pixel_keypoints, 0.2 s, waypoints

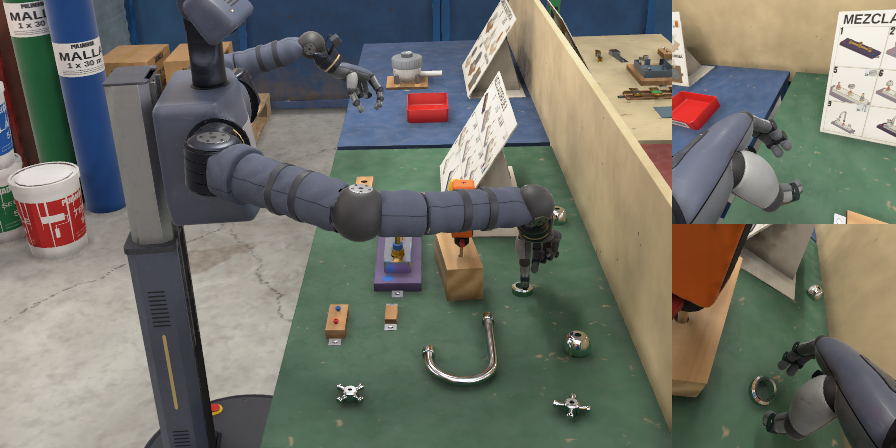R 374 98 1581, 5 90 43, 35 -42 84, 55, tips 15 12 124, 23 82 126, 6 81 126, -10 40 66, -21 39 60. L 89 -318 2181, 30 95 -1, -86 26 -43, 38, tips 15 -21 124, 23 -74 125, 6 -73 126, -10 -41 66, -21 -39 60. Base. Camera 838, -6 -90 -43

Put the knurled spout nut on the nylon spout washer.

R688501507682599505688569508t500500500i500500500m500499500r500500499l500500500 L519259500t501500500i500500500r500500499l501500499 B500500500
